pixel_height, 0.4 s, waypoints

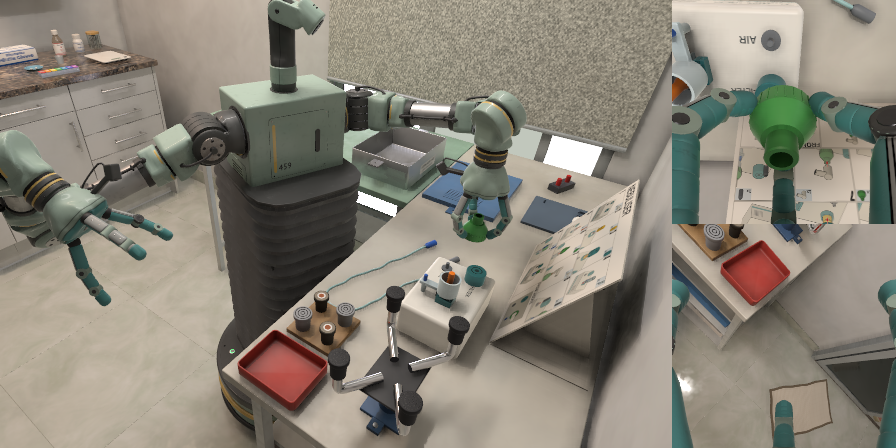R -306 450 529, 76 62 -22, -24 -5 -97, 142, tips 0 -82 147, 71 41 147, -71 41 147. L 312 502 728, 4 100 -4, 7 3 100, 45, tips 0 30 146, 27 -16 146, -27 -16 146. Base. Camera 705, 2 57 82, 100 -4 0

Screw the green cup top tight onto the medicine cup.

R135260255 L453257194499515501485t500489497i487509494m513508495 B500500500
